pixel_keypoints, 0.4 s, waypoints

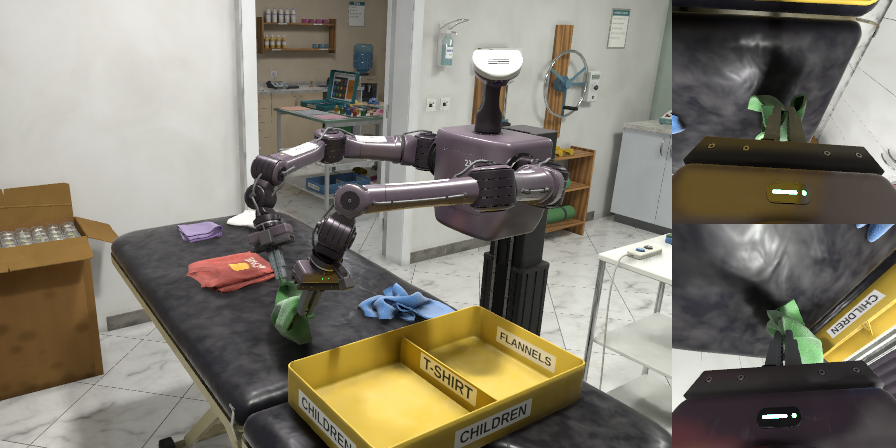R -141 129 1540, 26 95 -18, 93 -30 -22, 3. L -69 190 1357, -34 82 46, -84 -5 -53, 8. Base. Camera 1576, 2 -95 -31

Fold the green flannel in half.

R436489495439558495444557498 L493544497466606493476608494 B500500500
